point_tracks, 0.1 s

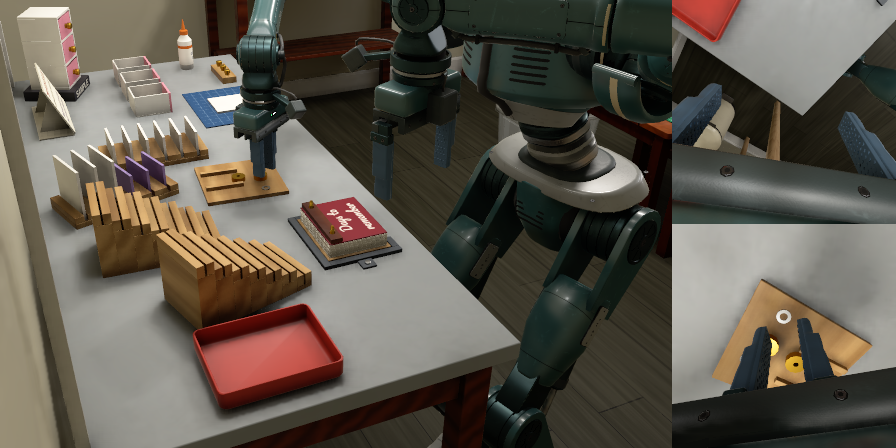R -130 -105 1388, 0 86 51, -46 45 -76, 26. L 97 -64 949, 0 87 50, 67 -37 64, 110. Base. Camera 1464, 0 -86 -51
0: (260.2, 102.9, 1.327)
1: (270.1, 160.2, 1.406)
2: (256.6, 170.2, 1.371)
10: (418.4, 77.9, 0.889)
11: (443.5, 154.7, 0.991)
12: (379.8, 188.9, 0.907)
base: (0.000, 0.000, 0.000)

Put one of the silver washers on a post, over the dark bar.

0: (260.3, 104.9, 1.327)
1: (269.9, 162.0, 1.406)
2: (256.5, 172.1, 1.371)
10: (418.5, 78.0, 0.889)
11: (443.6, 154.8, 0.991)
12: (379.9, 189.0, 0.907)
